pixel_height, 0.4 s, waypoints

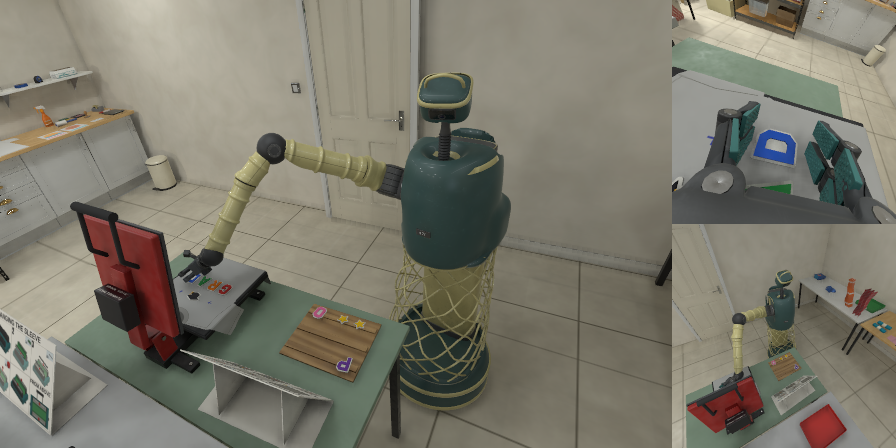R -742 981 1217, -70 60 38, 48 0 88, 70. Base. Camera 1149, -6 55 83, 99 11 0

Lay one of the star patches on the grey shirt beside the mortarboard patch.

R202263210500500500500 B500500500
